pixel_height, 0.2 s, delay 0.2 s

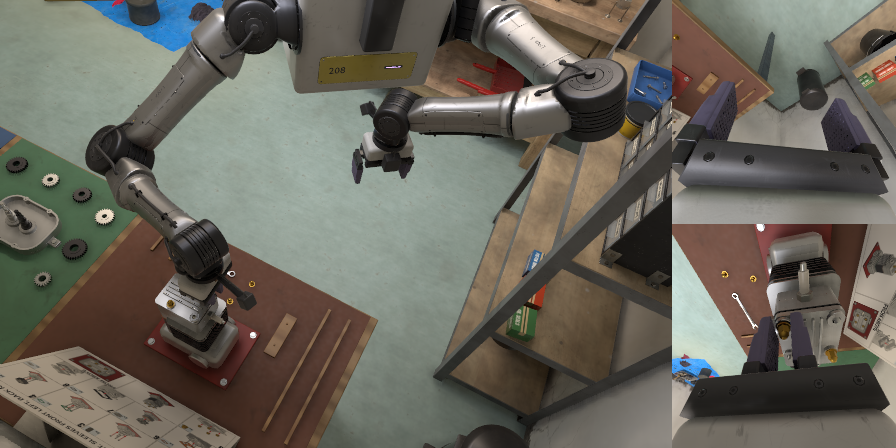R -141 917 415, 0 100 0, -42 0 -91, 17. L 194 845 685, 0 100 0, 98 0 22, 94. Base. Camera 1164, 10 84 54, 99 -12 0

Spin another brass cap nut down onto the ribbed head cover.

R209290248500427500500 B500500500
